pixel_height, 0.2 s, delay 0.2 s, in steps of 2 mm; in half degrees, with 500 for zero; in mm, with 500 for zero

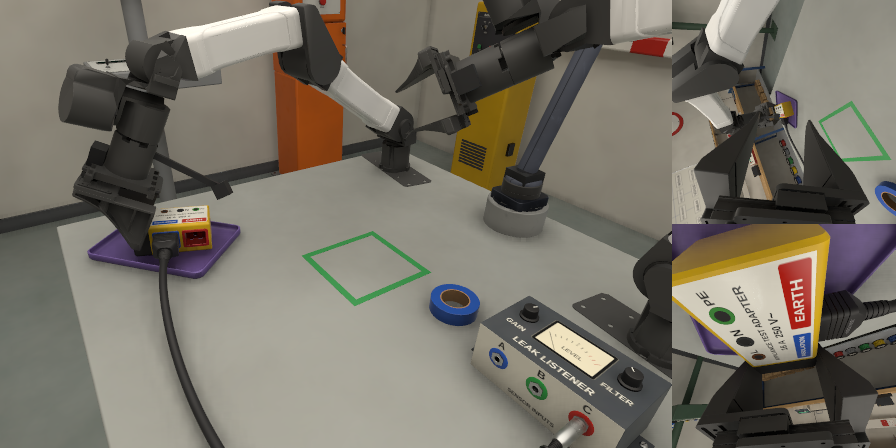R -288 348 569, -42 90 -13, 26 -2 -97, 64. L 116 177 659, -82 50 27, 40 85 -35, 60. Camera 1232, 1 50 87, 100 -2 0

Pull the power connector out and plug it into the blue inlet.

R137234440498500502511 L410108527
